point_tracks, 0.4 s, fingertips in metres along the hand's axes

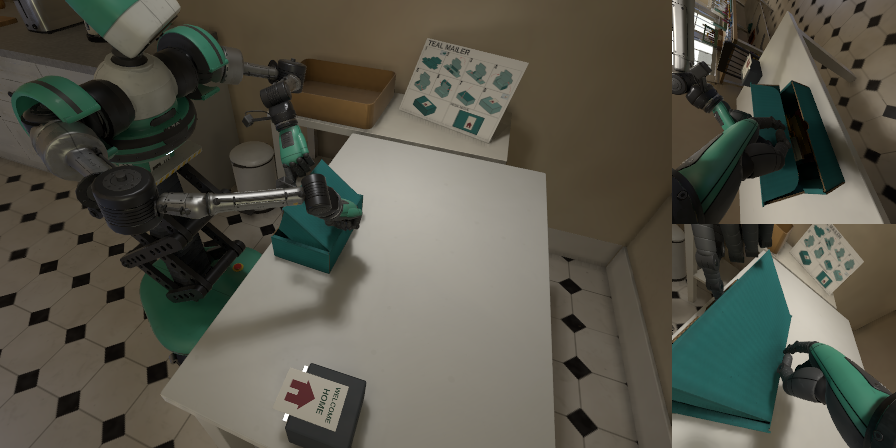R 3 26 895, -2 75 66, 55 -55 63, 0, tips 33 77 95, 28 111 121, 6 40 64, -10 37 59, -22 38 55. L -87 -132 987, 41 57 71, 1 -78 62, 0, tips 33 -78 95, 29 -110 121, 5 -40 64, -10 -38 59, -22 -38 54. Base. Camera 1476, 1 -72 -69
0: (337.1, 194.8, 0.815)
1: (334.0, 235.5, 0.889)
2: (338.4, 231.0, 0.901)
3 thumb: (0.033, 0.077, 0.095)
4 index: (0.028, 0.111, 0.121)
5 middle: (0.006, 0.040, 0.064)
6 ring: (-0.010, 0.037, 0.059)
7 little: (-0.022, 0.038, 0.055)
10: (280.8, 143.6, 0.902)
11: (303.7, 172.7, 0.993)
12: (303.2, 177.8, 0.981)
13 thumb: (0.033, -0.078, 0.095)
14 index: (0.029, -0.110, 0.121)
15 middle: (0.005, -0.040, 0.064)
16 ring: (-0.010, -0.038, 0.059)
17 little: (-0.022, -0.038, 0.054)
base: (0.000, 0.000, 0.000)

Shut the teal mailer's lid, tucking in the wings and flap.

0: (330.7, 190.2, 0.812)
1: (328.0, 231.0, 0.887)
2: (332.5, 226.5, 0.899)
4 index: (0.032, 0.109, 0.121)
5 middle: (0.005, 0.040, 0.064)
6 ring: (-0.010, 0.038, 0.059)
10: (280.9, 144.0, 0.902)
11: (303.7, 172.8, 0.994)
12: (303.3, 177.9, 0.982)
13 thumb: (0.034, -0.078, 0.095)
14 index: (0.027, -0.111, 0.121)
16 ring: (-0.010, -0.037, 0.058)
